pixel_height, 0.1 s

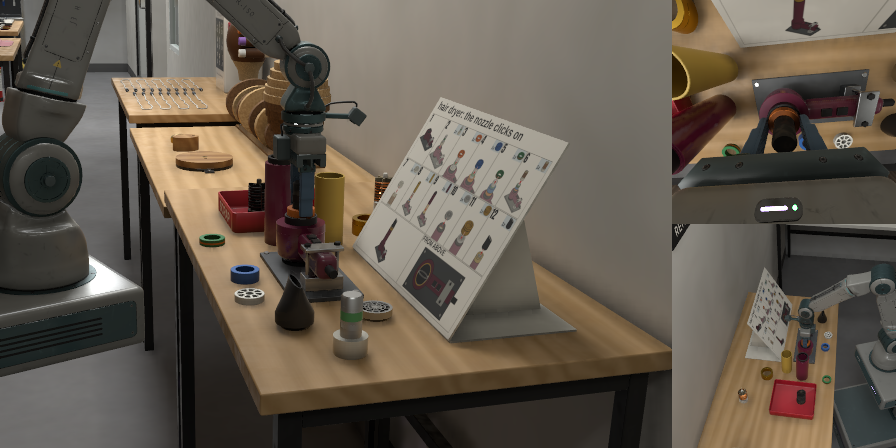R -44 368 1405, 0 100 -1, 29 0 -96, 44. Base. Camera 471, 1 27 96, 100 -3 0

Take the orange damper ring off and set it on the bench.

R301199111500500500494 B500500500
